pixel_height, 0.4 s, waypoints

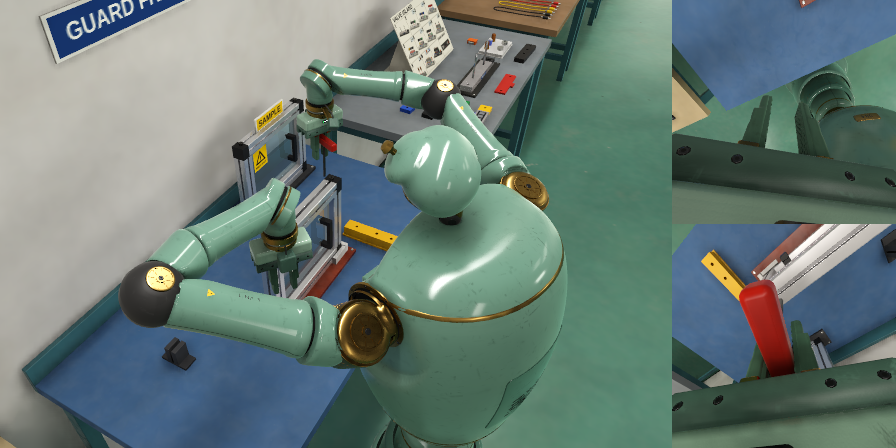R -47 815 1219, -2 100 1, -81 -1 -59, 17. L -110 832 770, 0 100 0, 93 0 38, 28. Base. Camera 1201, 0 66 75, 100 1 0

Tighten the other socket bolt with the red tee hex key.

R325146386501510500483 L283283370 B500500500
